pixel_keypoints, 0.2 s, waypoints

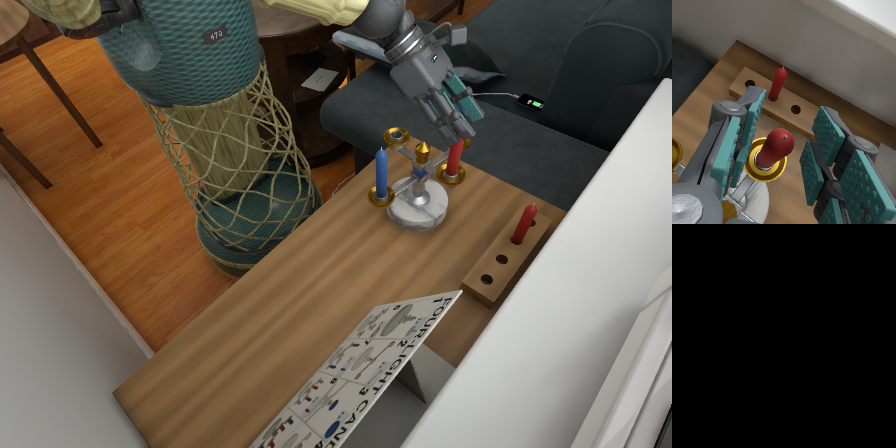R 212 -171 672, 66 66 35, -47 73 -50, 40. Base. Camera 752, -9 -60 -80

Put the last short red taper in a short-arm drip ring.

R598254438646319453641355442 B500500500
